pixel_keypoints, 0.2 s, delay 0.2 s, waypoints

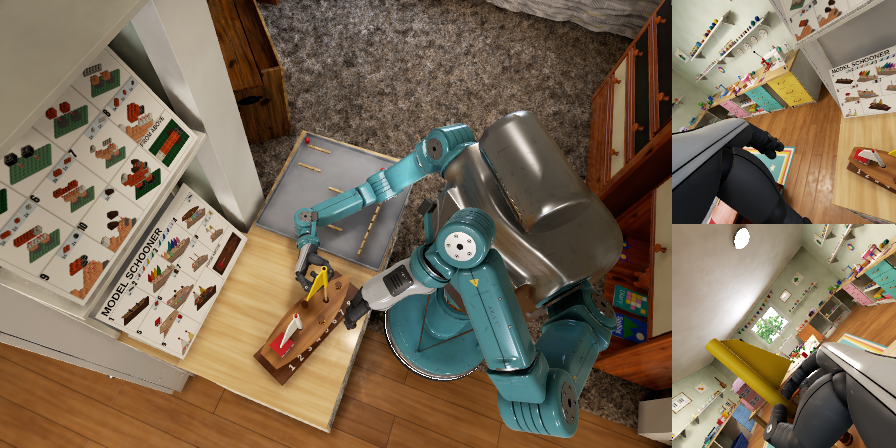R -24 164 1105, 72 57 -40, -69 62 -37, 2, tips 19 34 107, 19 57 108, 6 45 62. L 76 137 722, 0 47 89, 90 -39 20, 96, tips 15 12 123, 21 -106 124, 4 -106 125. Base. Camera 1273, 0 -47 -88

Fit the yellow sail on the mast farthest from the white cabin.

R460554516492596530488601533t500511495i503488492m500499501 L551579499572595499513637499 B500500500
